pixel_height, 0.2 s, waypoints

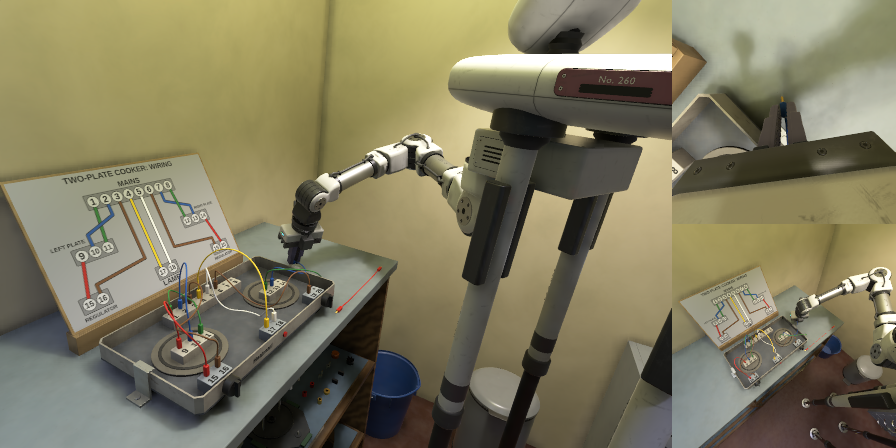R -77 488 988, -18 94 28, 84 0 54, 10. Base. Camera 539, 3 35 94, 100 -9 0

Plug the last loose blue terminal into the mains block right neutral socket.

R291248085492502498490 B500500500
